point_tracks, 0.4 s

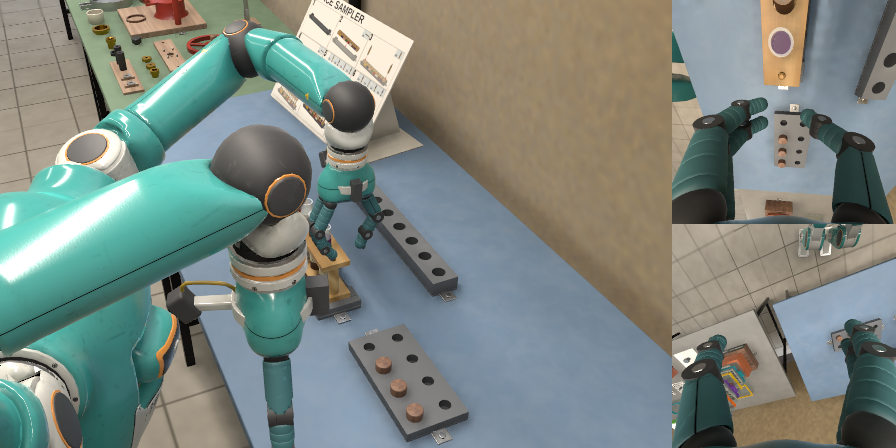R -50 155 662, 1 81 58, -11 -58 81, 126, tips 0 -75 146, 12 74 147, -12 74 147. L 14 30 1159, -2 83 56, 92 -20 33, 36, tips 0 27 146, 12 -26 147, -12 -26 146. Base. Camera 856, -1 -81 -58
0: (270.7, 295.2, 0.591)
1: (283.6, 464.5, 0.603)
2: (275.9, 338.5, 0.721)
3: (0.000, -0.075, 0.146)
4: (0.012, 0.074, 0.147)
5: (-0.012, 0.074, 0.147)
10: (345.7, 176.4, 1.092)
11: (359.9, 238.7, 1.168)
12: (327.4, 246.1, 1.149)
13: (0.000, 0.027, 0.146)
14: (0.012, -0.026, 0.147)
15: (-0.012, -0.026, 0.146)
base: (0.000, 0.000, 0.000)

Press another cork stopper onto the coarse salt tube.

0: (271.0, 295.6, 0.592)
1: (283.9, 464.8, 0.603)
2: (276.1, 338.6, 0.721)
10: (373.6, 229.0, 1.041)
11: (386.7, 290.2, 1.118)
12: (353.2, 299.1, 1.099)
